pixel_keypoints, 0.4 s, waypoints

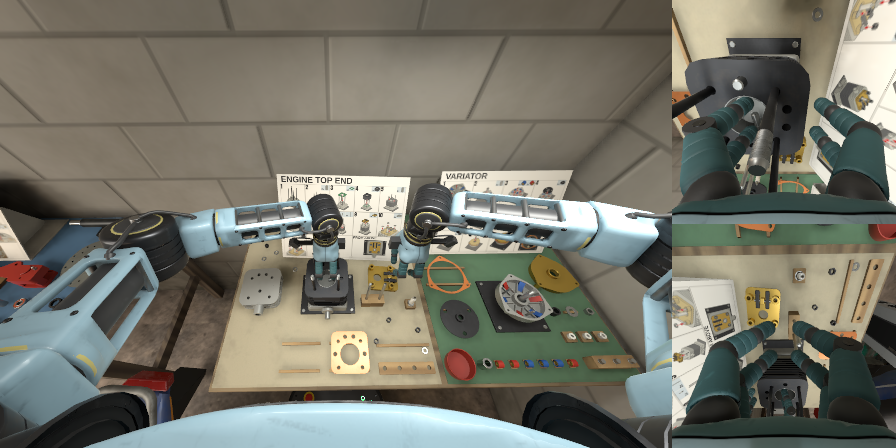R 172 107 579, 0 62 79, 1 79 -62, 17, tips 18 -16 131, 19 17 131, -19 16 131, -19 -16 131. L -26 117 652, 0 62 78, 0 -78 62, 62, tips 18 39 131, 19 -39 131, -19 -39 131, -19 38 131. Base. Head 0 52. Camera 1526, 0 -62 -79

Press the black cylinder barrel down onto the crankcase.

R578521501564549505566572497t500499500i500502500m500500500r500500500 L489527511490540513490582506t500500500i500500500m500500500r500500500 B500500500 E501499
